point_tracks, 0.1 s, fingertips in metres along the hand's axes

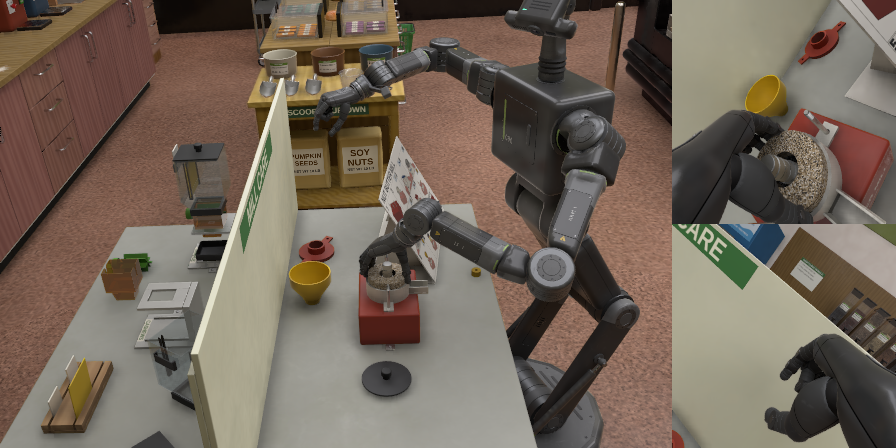R -33 -273 2009, -40 87 28, -83 -22 -52, 22, tips 15 21 124, 15 73 125, 7 43 74, -10 40 66, -22 39 60. L 130 123 1740, 7 87 50, 84 22 -49, 92, tips 14 7 124, 21 -100 126, 4 -100 125, -12 -95 122, -27 -96 107. Base. Camera 1133, -7 -86 -50
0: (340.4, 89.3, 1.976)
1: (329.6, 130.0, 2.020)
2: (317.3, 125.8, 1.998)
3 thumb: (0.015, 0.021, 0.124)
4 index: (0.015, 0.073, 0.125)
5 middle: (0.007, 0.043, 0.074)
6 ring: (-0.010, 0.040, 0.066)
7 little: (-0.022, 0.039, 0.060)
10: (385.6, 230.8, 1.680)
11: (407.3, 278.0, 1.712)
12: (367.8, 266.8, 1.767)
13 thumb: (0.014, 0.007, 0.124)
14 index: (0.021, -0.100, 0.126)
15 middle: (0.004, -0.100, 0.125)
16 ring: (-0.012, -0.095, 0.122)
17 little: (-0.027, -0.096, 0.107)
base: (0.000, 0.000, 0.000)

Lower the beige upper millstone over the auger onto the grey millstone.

0: (340.3, 89.3, 1.976)
1: (329.5, 130.0, 2.020)
2: (317.3, 125.8, 1.998)
5 middle: (0.006, 0.043, 0.075)
6 ring: (-0.010, 0.040, 0.065)
7 little: (-0.021, 0.039, 0.060)
10: (385.3, 232.1, 1.680)
11: (404.9, 278.3, 1.715)
12: (370.7, 269.0, 1.763)
13 thumb: (0.017, -0.026, 0.126)
14 index: (0.020, -0.080, 0.128)
15 middle: (0.004, -0.089, 0.126)
16 ring: (-0.012, -0.090, 0.122)
17 little: (-0.027, -0.096, 0.106)
